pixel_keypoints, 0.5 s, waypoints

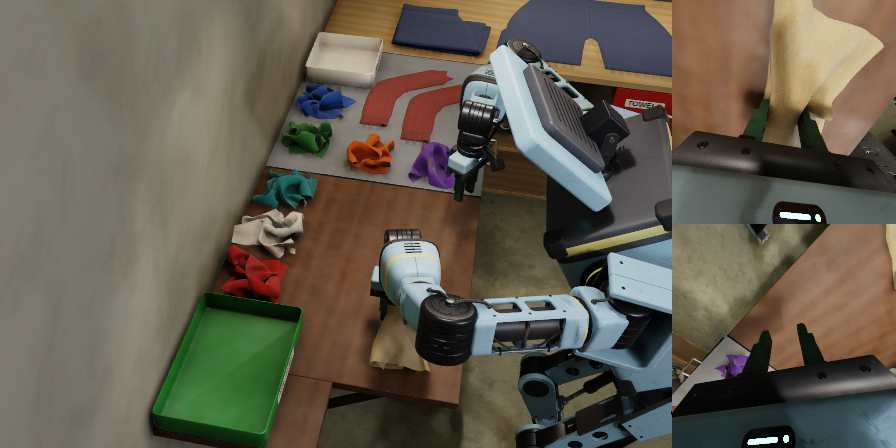R 302 -76 1968, -3 75 66, -66 48 -57, 36. L 128 200 1817, -3 75 66, 98 16 -13, 39. Base. Camera 1387, 3 -75 -67

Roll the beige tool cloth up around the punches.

R633389500 L562575499568636499547631498 B500500500
